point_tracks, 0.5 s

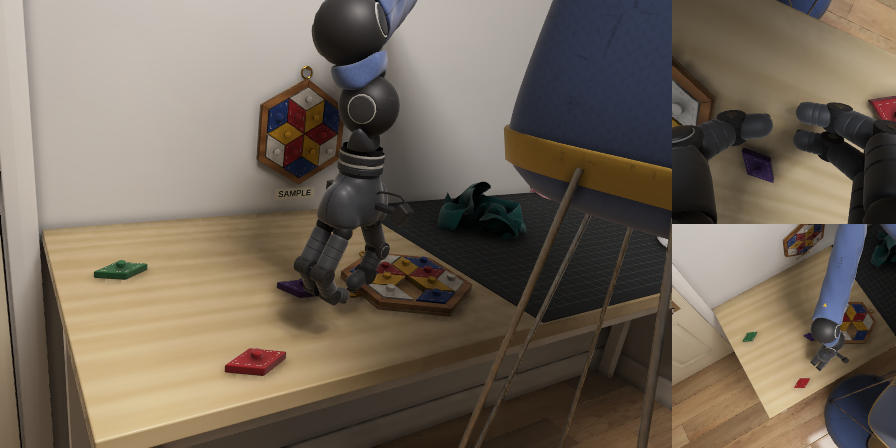R 10 97 791, -12 93 34, -67 18 -72, 20, tips 0 -22 159, 15 21 160, -15 20 160. Base. Camera 1216, 12 -93 -34
0: (352.9, 211.9, 0.750)
1: (351.0, 287.4, 0.805)
2: (332.2, 295.0, 0.776)
3: (0.000, -0.022, 0.159)
4: (0.015, 0.021, 0.160)
5: (-0.015, 0.020, 0.160)
base: (0.000, 0.000, 0.000)

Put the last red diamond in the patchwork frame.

0: (284.9, 227.1, 0.668)
1: (287.2, 309.7, 0.724)
2: (264.2, 319.5, 0.694)
4: (0.015, 0.020, 0.160)
5: (-0.015, 0.020, 0.159)
